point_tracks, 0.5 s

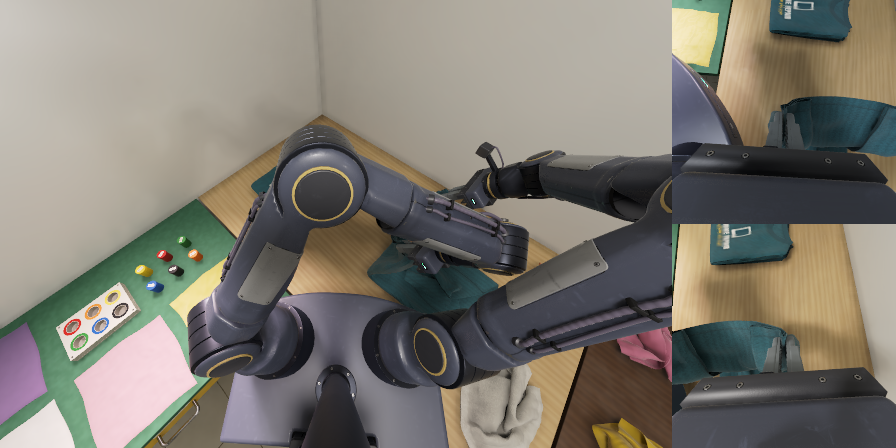R 311 -80 640, -41 7 91, 68 -64 36, 6. L 167 56 563, -42 8 91, 68 -64 37, 4. Base. Head 3 60. Camera 1544, 0 -49 -87
0: (489.4, 185.0, 0.531)
1: (443.1, 197.4, 0.635)
2: (447.9, 191.8, 0.644)
10: (443.8, 246.3, 0.454)
11: (405.3, 242.2, 0.568)
12: (399.7, 248.8, 0.559)
base: (0.000, 0.000, 0.000)
head: (0.051, 1.052)

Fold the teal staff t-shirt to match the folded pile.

0: (490.5, 186.5, 0.532)
1: (443.9, 198.6, 0.636)
2: (448.9, 192.7, 0.646)
10: (445.3, 248.2, 0.455)
11: (406.2, 243.7, 0.567)
12: (401.4, 249.4, 0.560)
head: (0.054, 1.052)
